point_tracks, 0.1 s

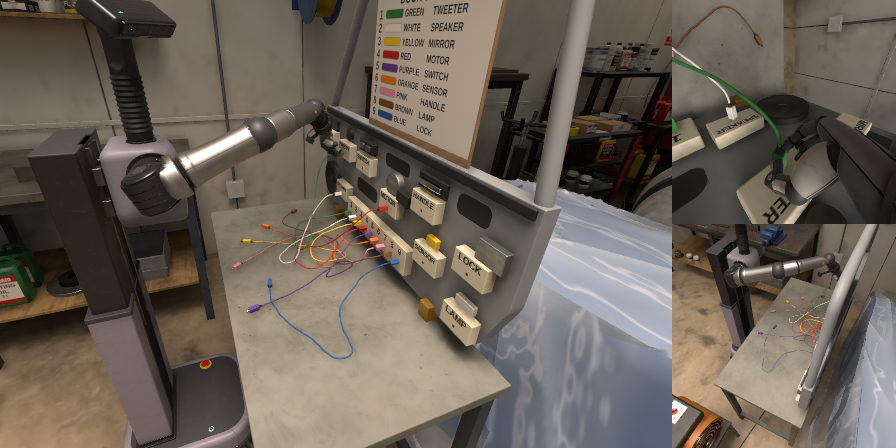R 11 -250 1245, 71 64 31, -37 -4 93, 4, tips 15 27 91, 15 49 92, 6 38 52, -8 35 47. Base. Camera 673, 3 -88 -48
0: (314.0, 130.4, 1.208)
1: (339.2, 153.7, 1.234)
2: (336.7, 154.7, 1.256)
3: (0.015, 0.027, 0.091)
4: (0.015, 0.049, 0.092)
5: (0.006, 0.038, 0.052)
6: (-0.008, 0.035, 0.047)
base: (0.000, 0.000, 0.000)

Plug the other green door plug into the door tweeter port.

0: (316.0, 130.2, 1.209)
1: (341.0, 153.6, 1.236)
2: (338.9, 154.4, 1.255)
3: (0.018, 0.049, 0.076)
4: (0.020, 0.028, 0.075)
6: (-0.008, 0.035, 0.048)
